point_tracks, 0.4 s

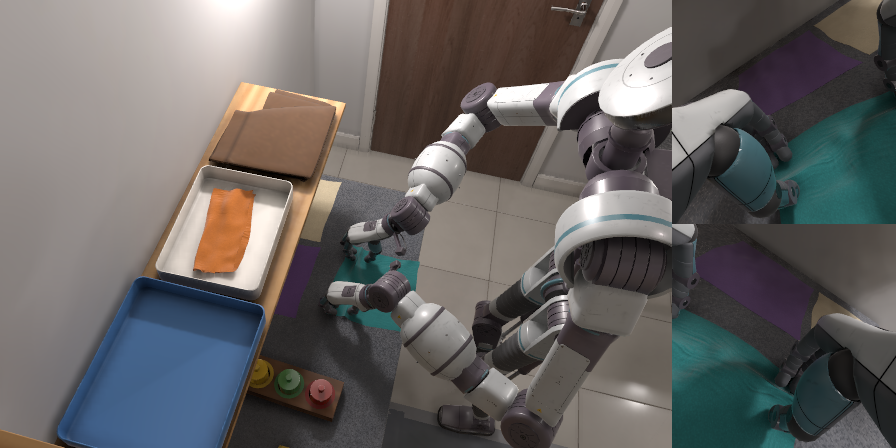R 74 97 1775, -6 59 80, -96 -25 11, 25, tips 22 35 153, 30 79 154, 6 81 154. L 21 241 1671, -3 53 85, 96 24 -12, 26, tips 22 -35 152, 29 -82 154, 6 -81 153. Base. Camera 1522, 4 -58 -82
0: (363.0, 231.9, 1.679)
1: (366.4, 256.8, 1.772)
2: (352.1, 253.1, 1.778)
3: (0.022, 0.035, 0.153)
4: (0.030, 0.079, 0.154)
5: (0.006, 0.081, 0.154)
10: (344.1, 288.9, 1.570)
11: (349.9, 309.4, 1.668)
12: (334.5, 305.3, 1.674)
13: (0.022, -0.035, 0.152)
14: (0.029, -0.082, 0.154)
15: (0.006, -0.081, 0.153)
base: (0.000, 0.000, 0.000)

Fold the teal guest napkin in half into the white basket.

0: (358.9, 231.5, 1.681)
1: (362.4, 256.4, 1.775)
2: (348.0, 252.8, 1.779)
3: (0.022, 0.035, 0.154)
4: (0.030, 0.080, 0.154)
10: (341.2, 288.9, 1.571)
11: (347.0, 309.4, 1.670)
12: (331.1, 305.2, 1.675)
13: (0.021, -0.035, 0.153)
14: (0.029, -0.082, 0.155)
15: (0.006, -0.082, 0.154)
